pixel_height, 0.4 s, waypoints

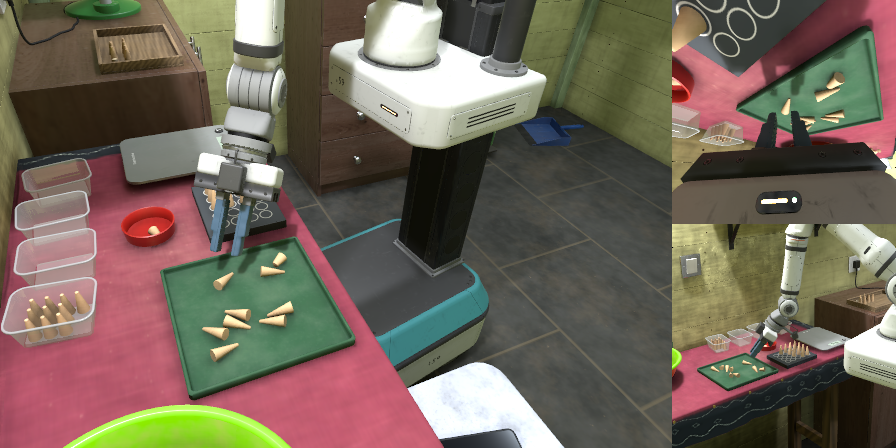R -136 454 516, -17 81 -56, 98 6 -20, 20. Base. Camera 506, 2 62 78, 100 -4 0

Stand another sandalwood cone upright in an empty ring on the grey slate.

R224260043476529501500 B500500500
